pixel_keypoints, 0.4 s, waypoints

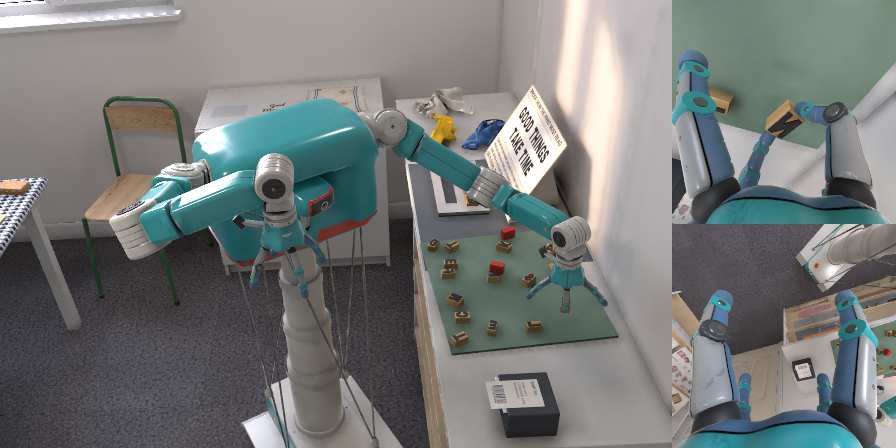R -92 92 1347, 7 81 59, 89 -32 33, 126, tips 0 -73 123, 72 0 123, 0 72 123, -72 0 123. L 581 197 1753, 13 81 57, 29 -58 76, 35, tips 0 25 123, 90 0 113, 0 -23 124, -91 0 113. Base. Camera 1288, -8 -81 -58

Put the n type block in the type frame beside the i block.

R445494500 L717526528716574524713588532t500497499i500500500m500505498r501500501 B500500500
